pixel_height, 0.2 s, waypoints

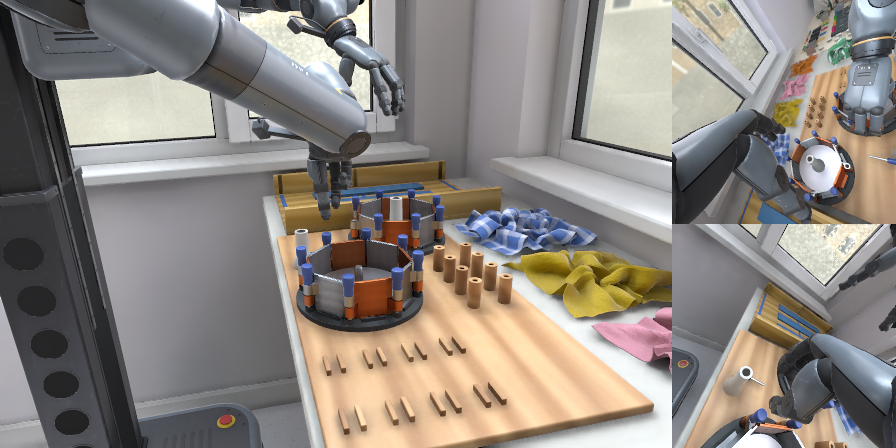R -24 235 754, 1 100 6, 11 -6 99, 34, tips 16 22 123, 26 72 125, 6 72 125, -13 40 65. L 51 93 923, 1 100 0, -81 1 59, 96, tips 17 13 122, 29 -106 123, 6 -107 125, -18 -107 121. Base. Camera 368, -1 34 94, 100 4 0

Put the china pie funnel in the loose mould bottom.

R299213112497499501500t500500500i500500500m500500500r500500500 L363107274500500501500t500500500 B500500500
